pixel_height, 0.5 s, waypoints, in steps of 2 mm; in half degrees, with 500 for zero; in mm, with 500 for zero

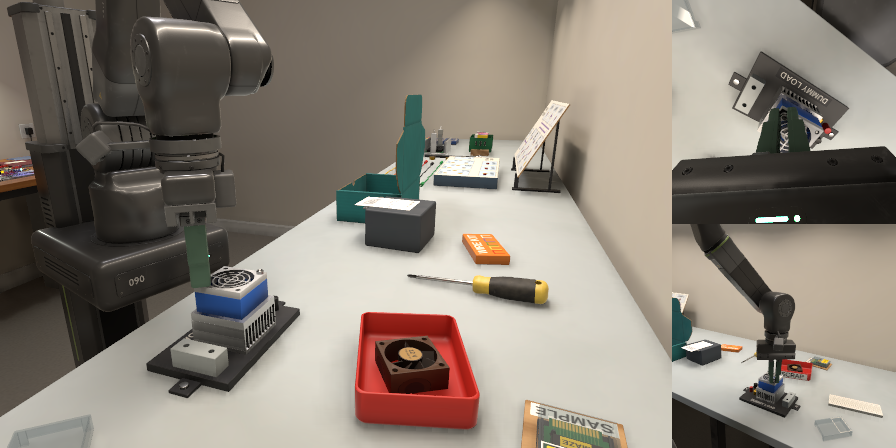R -155 193 453, 0 100 0, -28 -1 96, 8. Camera 1089, 0 29 96, 100 1 0

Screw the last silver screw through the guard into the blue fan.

R199272448500636501492
